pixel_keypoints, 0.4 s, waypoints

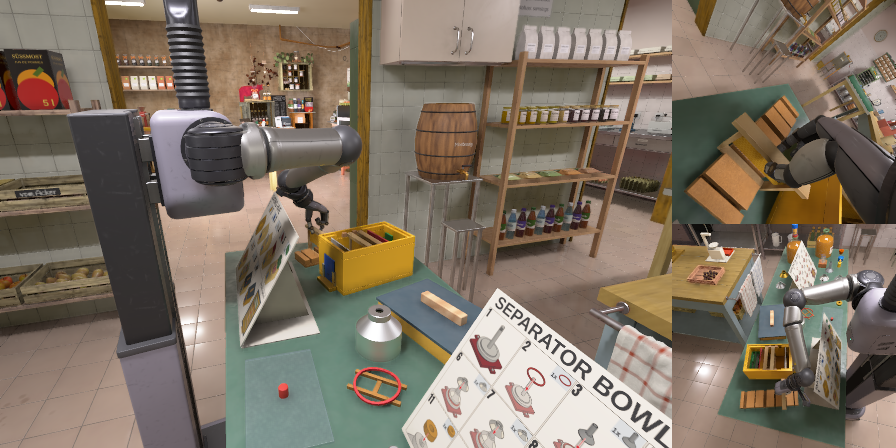R -63 19 1156, -1 94 33, 85 -17 50, 8, tips 13 24 104, 13 53 105, 5 36 62, -8 34 55. Base. Camera 517, -1 -94 -34

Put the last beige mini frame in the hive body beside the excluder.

R480441491477496494483495490t501511497i502490497m500500495r500500497 B500500500
